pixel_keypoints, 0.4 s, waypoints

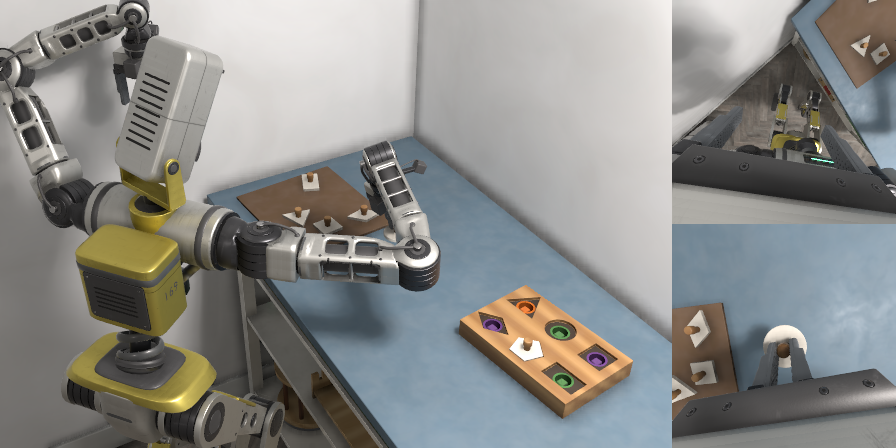R 138 4 1902, 22 68 70, 62 45 -64, 16. L -409 -264 1832, 2 82 58, 92 21 -32, 110. Base. Camera 1214, -1 -82 -58

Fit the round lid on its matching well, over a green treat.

R606481456611535455619546455 L305242500 B500500500
